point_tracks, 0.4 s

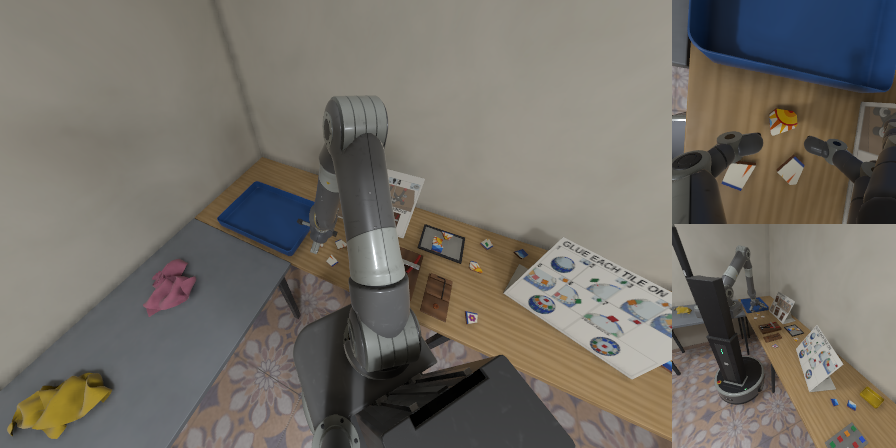R -72 64 1026, -11 33 94, 34 -87 35, 50, tips 0 -38 160, 30 124 157, 0 35 162, -30 123 159. Base. Head -25 53. Camera 922, 0 -61 -79
0: (320.6, 229.1, 0.913)
1: (316.6, 243.9, 1.014)
2: (322.1, 230.3, 1.038)
3: (0.000, -0.038, 0.160)
4: (0.030, 0.124, 0.157)
5: (0.000, 0.035, 0.162)
6: (-0.030, 0.123, 0.159)
base: (0.000, 0.000, 0.000)
head: (-0.436, 0.917)

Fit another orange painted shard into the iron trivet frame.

0: (320.2, 228.5, 0.918)
1: (316.4, 243.9, 1.017)
2: (321.9, 230.4, 1.043)
4: (0.030, 0.125, 0.157)
5: (0.000, 0.036, 0.162)
6: (-0.030, 0.125, 0.157)
head: (-0.434, 0.917)
